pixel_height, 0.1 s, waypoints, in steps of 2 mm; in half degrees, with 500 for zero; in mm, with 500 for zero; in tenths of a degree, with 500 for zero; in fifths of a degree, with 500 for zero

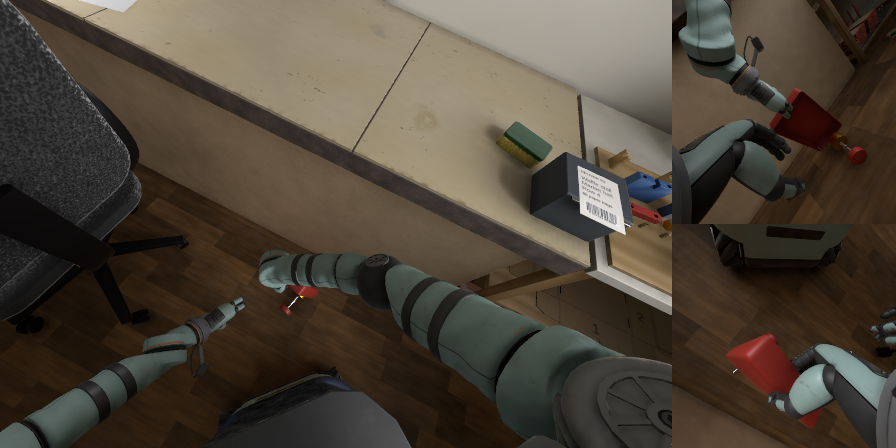R 3 799 218, 40 72 57, -44 70 -57, 3, tips 13 28 103, 18 45 104, 4 42 102. L -143 788 102, 17 97 20, -62 26 -74, 35, tips 12 -15 104, 18 -63 105, 4 -63 105. Base. Head -22 36. Camera 1057, 16 88 46, 98 -18 0

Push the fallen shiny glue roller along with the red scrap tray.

R298272133501500500497t504529487i499490496m500492496 L235312134500500500501t500500500i499500500m500500500 B500501501 E501500
